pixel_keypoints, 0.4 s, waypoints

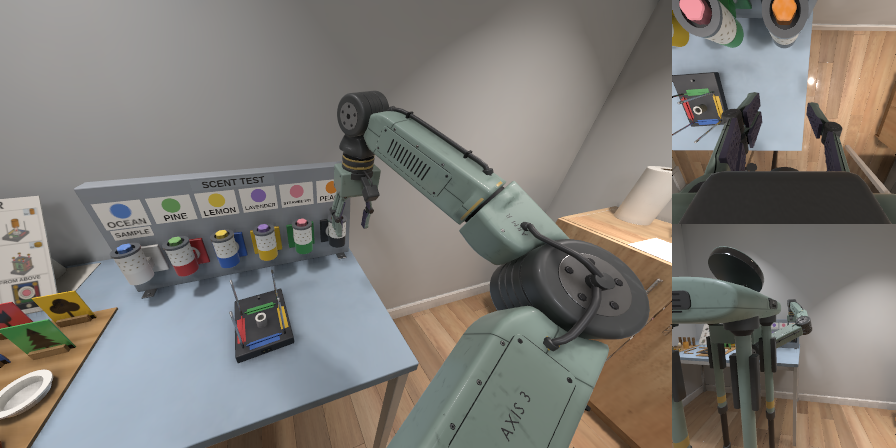R 38 -1 545, -4 78 62, 95 -16 26, 60. Base. Camera 499, 0 -86 -51

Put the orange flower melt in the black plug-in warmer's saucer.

R521434482500506483531498484 B500500500
